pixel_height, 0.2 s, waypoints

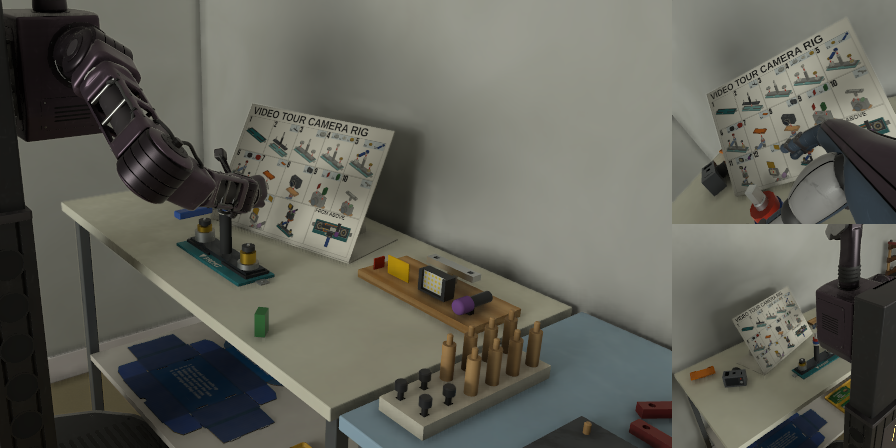R -192 465 1472, -58 36 73, 78 0 62, 80, tips 12 -7 104, 20 84 106, 5 87 105, -8 34 55, -18 32 49. Base. Camera 636, 1 34 94, 100 -3 0

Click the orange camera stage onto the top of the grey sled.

R235184178496498497483t501517503i500492501m500491500r500500498l500501499 B500500500
